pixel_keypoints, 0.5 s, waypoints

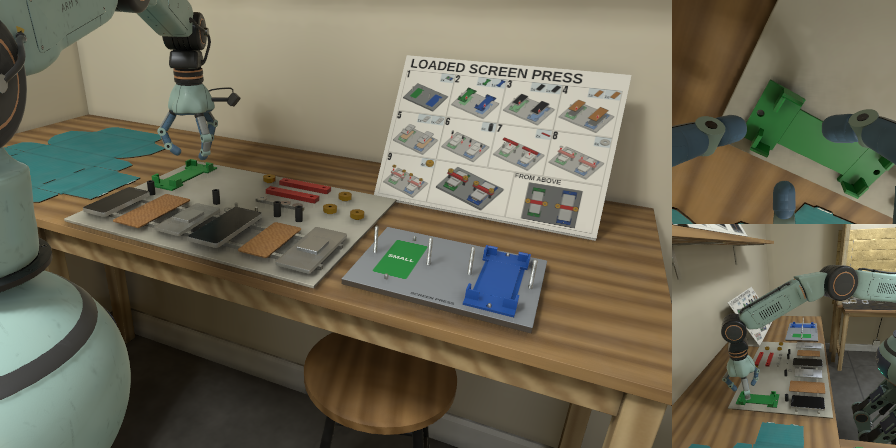R -308 -159 1195, -2 91 42, -42 38 -83, 61, tips 0 -38 140, 33 19 139, -33 19 139. Base. Camera 424, 3 -90 -42

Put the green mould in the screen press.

R358339516374410517349427514t500500501i500501501m500500500
